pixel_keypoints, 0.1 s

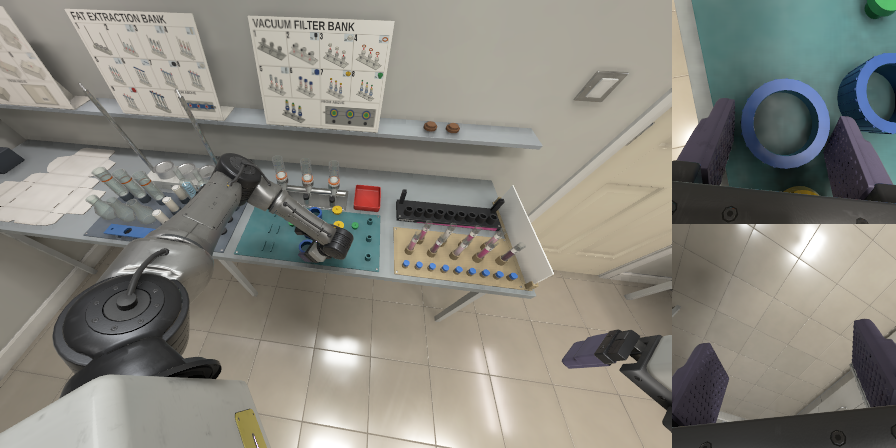R 329 195 249, 0 58 81, 57 67 -48, 94. L -95 88 804, -59 17 79, 47 -72 51, 69. Head 55 54. Camera 1515, 0 -58 -81

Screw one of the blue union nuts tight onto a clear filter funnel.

R911773500 L491530500478524494468547506
